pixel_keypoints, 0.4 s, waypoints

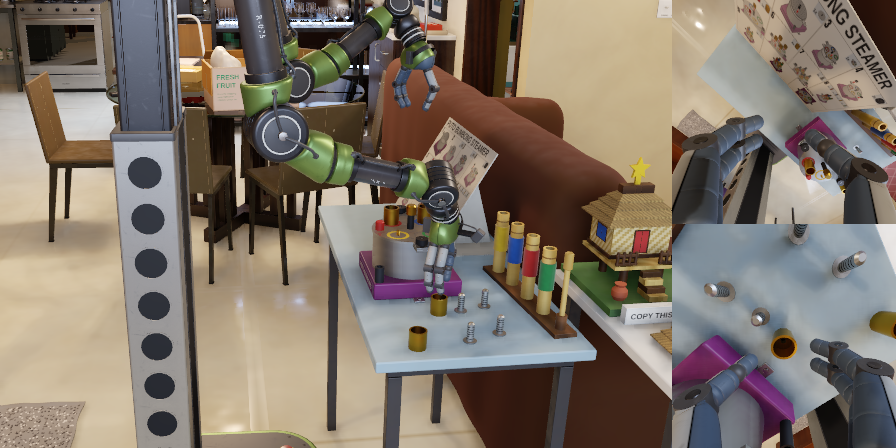R 221 119 1632, -3 95 30, -43 26 -87, 57, tips 0 -38 145, 12 36 146, -12 36 147. L 200 -305 1959, -1 94 35, 76 24 -60, 45, tips 0 32 146, 12 -30 147, -12 -31 147. Base. Camera 1501, 1 -94 -34

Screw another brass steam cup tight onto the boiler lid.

R606519506607591502597607509t500507500i500493500m500493500 L580247500589321499566316501t500500500i500500500m500499500 B500500500
